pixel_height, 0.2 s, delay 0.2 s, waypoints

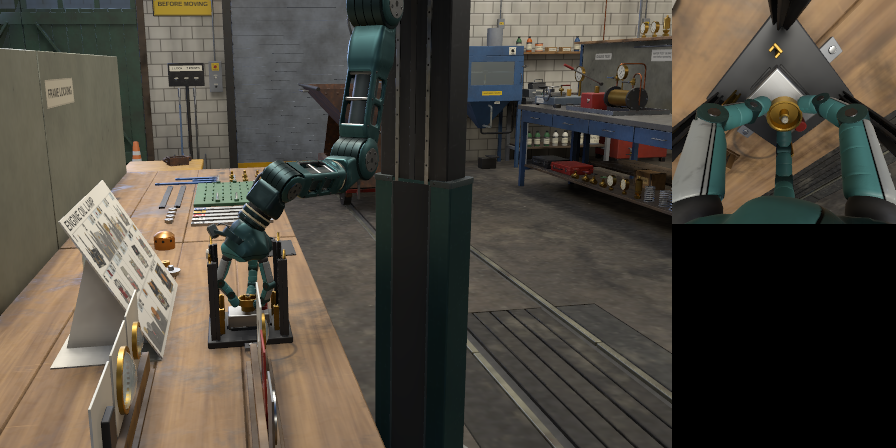R -179 449 1256, -4 99 9, 91 0 42, 34, tips 0 -25 152, 22 13 152, -22 13 152. Base. Camera 517, 0 23 97, 100 1 0

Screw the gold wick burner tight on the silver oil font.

R247297069500516500486t500512495i484491492m516491492 B500500500
